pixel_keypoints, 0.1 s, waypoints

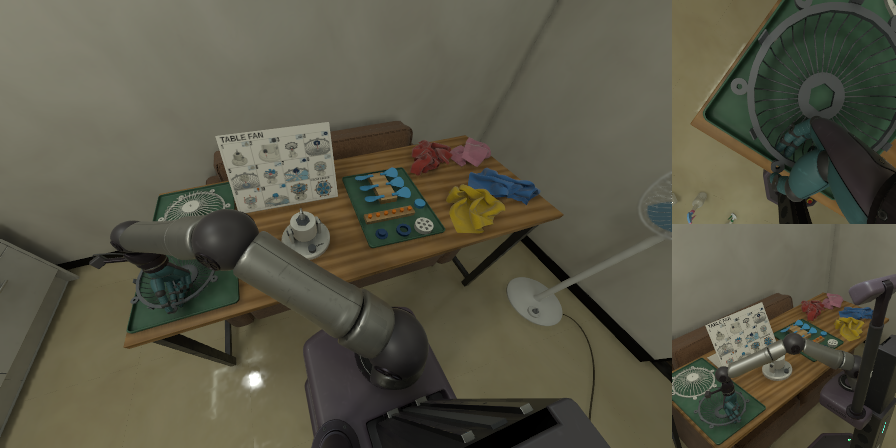R -470 237 648, 24 97 2, -19 2 98, 30, tips 15 24 124, 24 69 126, 6 69 125, -10 40 66, -21 39 59. Base. Camera 706, 0 -62 -79

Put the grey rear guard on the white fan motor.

R327560500334624507341616493t500505500i500494500m500495500r500500500l500500500 B500499500
